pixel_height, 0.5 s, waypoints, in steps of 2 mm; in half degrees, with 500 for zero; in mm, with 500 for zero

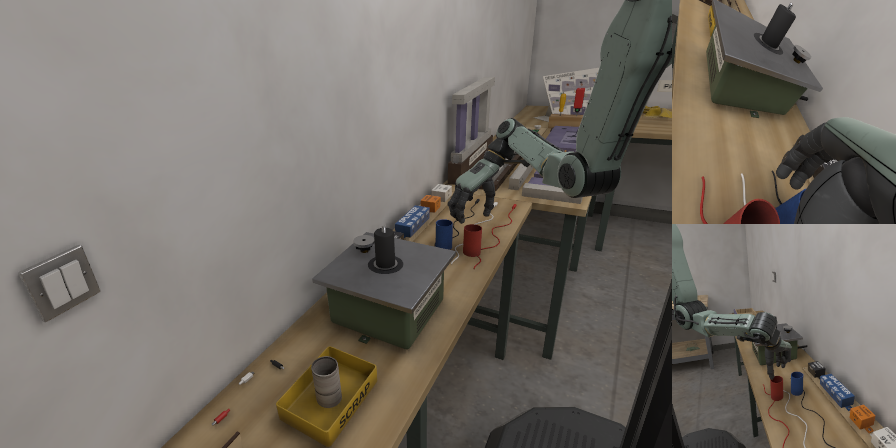R 369 588 1177, -1 100 -1, -97 -1 -25, 70, tips 19 11 148, 31 101 150, 8 101 150, -13 49 79. Camera 1507, -4 44 90, 100 9 0

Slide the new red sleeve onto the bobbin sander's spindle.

R473215454501501499499t500499500i500500500m500500500r500500500
